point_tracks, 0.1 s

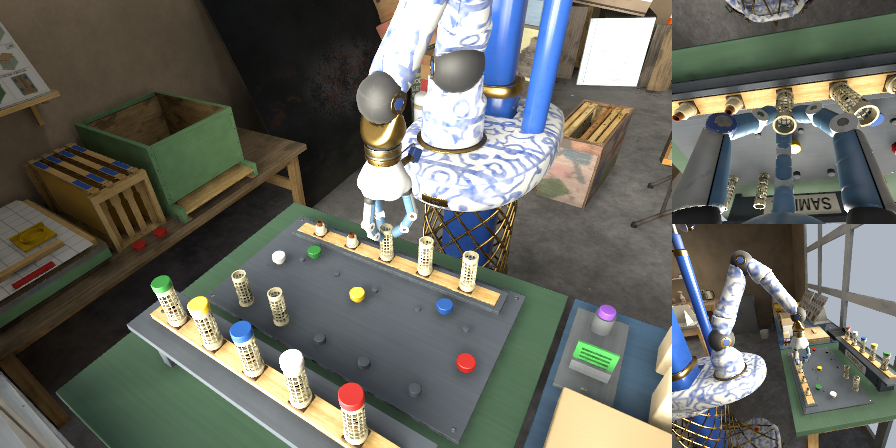R 91 10 781, 9 78 62, 29 57 -77, 18, tips 0 -17 146, 15 9 145, -14 8 146. Base. Camera 566, -9 -79 -60
0: (382.8, 172.7, 0.707)
1: (380.6, 222.5, 0.795)
2: (388.4, 234.4, 0.766)
3: (0.000, -0.017, 0.146)
4: (0.015, 0.009, 0.145)
5: (-0.014, 0.008, 0.146)
base: (0.000, 0.000, 0.000)

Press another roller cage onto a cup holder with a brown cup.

0: (383.3, 175.2, 0.710)
1: (382.6, 226.7, 0.793)
2: (387.4, 234.0, 0.775)
3: (0.000, -0.005, 0.140)
4: (0.000, 0.000, 0.137)
5: (0.002, -0.001, 0.136)
